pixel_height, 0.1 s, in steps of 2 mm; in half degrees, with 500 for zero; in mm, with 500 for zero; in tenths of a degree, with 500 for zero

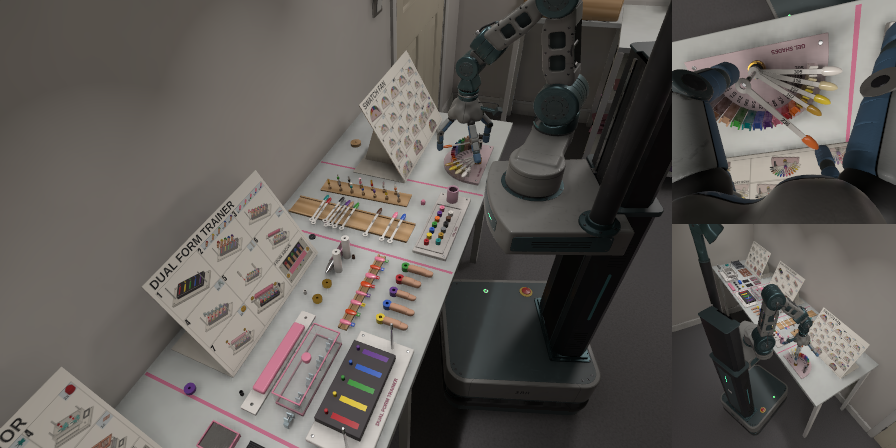R 331 839 1250, 0 100 0, -99 0 -15, 132, tips 0 -76 157, 122 0 140, 0 75 157, -121 0 141. Base. Camera 1721, -7 68 73, 99 10 0

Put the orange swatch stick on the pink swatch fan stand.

R462143438500500500497t500501500i500500500m500499501r500500500 B500500500
